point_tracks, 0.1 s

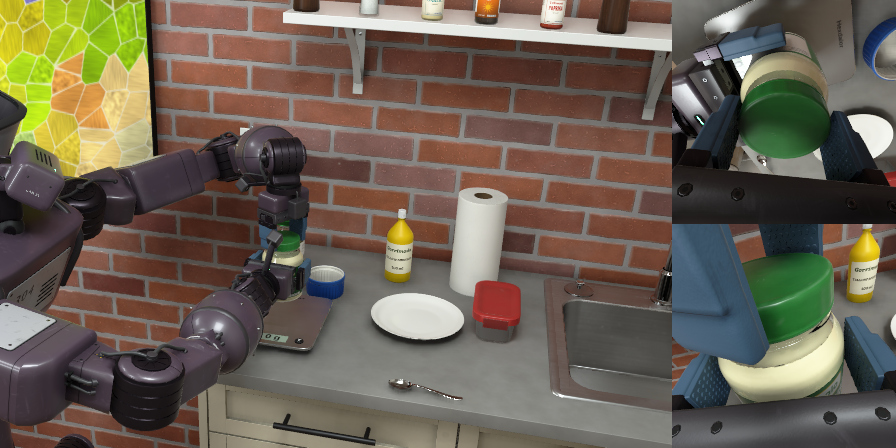R -110 84 1583, 30 -34 89, 95 15 -27, 94. L -106 28 1558, -4 92 39, 67 -27 69, 69. Camera 832, 4 -92 -39
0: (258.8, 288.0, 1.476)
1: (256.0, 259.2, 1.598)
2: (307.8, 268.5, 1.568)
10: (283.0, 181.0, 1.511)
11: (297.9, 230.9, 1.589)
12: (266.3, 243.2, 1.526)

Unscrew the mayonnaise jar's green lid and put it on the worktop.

0: (258.3, 287.4, 1.476)
1: (255.7, 258.6, 1.598)
2: (307.5, 268.0, 1.567)
10: (282.6, 179.6, 1.509)
11: (295.9, 230.3, 1.584)
12: (267.7, 241.2, 1.528)
